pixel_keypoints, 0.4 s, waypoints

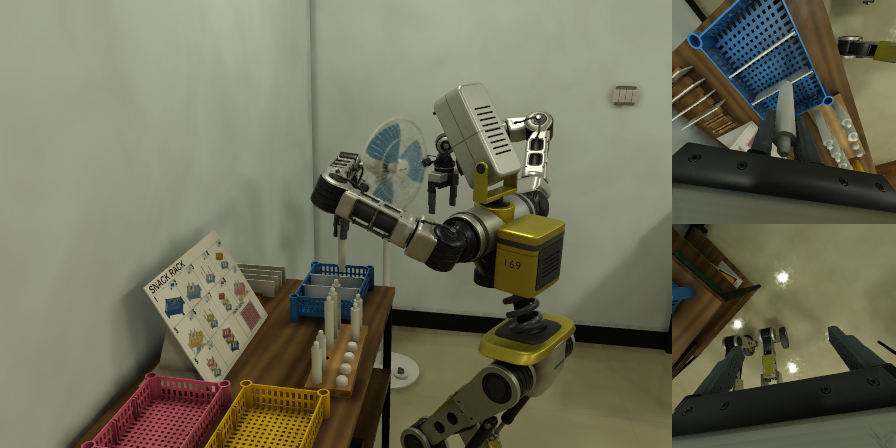R 351 -59 2141, 1 95 32, 67 -24 70, 110. L 13 29 1897, -11 97 23, 56 25 -79, 22. Base. Camera 867, -1 -95 -32

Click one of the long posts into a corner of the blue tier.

R606419500593479500615466500 L529446552525503557522501547 B500500500
